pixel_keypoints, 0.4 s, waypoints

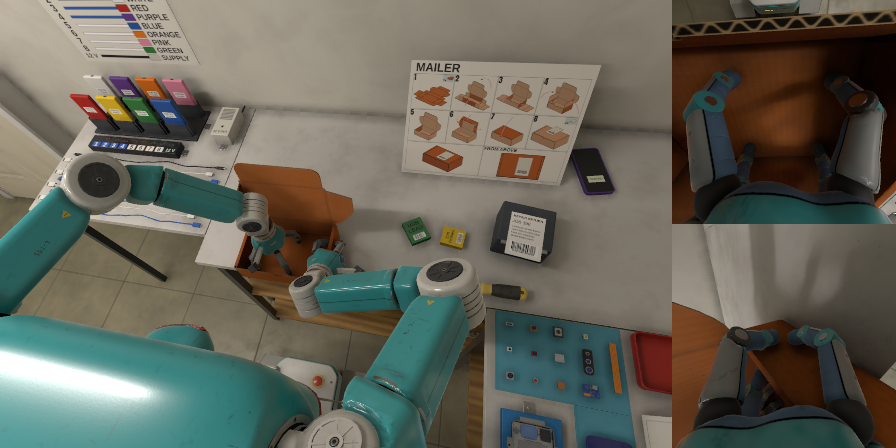R -7 64 944, 22 -39 89, -64 63 43, 19, tips 0 -15 120, 15 0 121, 0 17 118, -15 0 121. L -156 76 988, 13 47 87, -85 50 -15, 110, tips 0 61 123, 64 0 123, 0 -62 123, -63 0 123. Base. Camera 1653, -13 -47 -87

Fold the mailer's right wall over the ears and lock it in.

R483571504510518483485550517t500468502i533500502m500541503r461500499 L428517514422561513459531511t500496501i491500502m500508502r508500502 B500500500
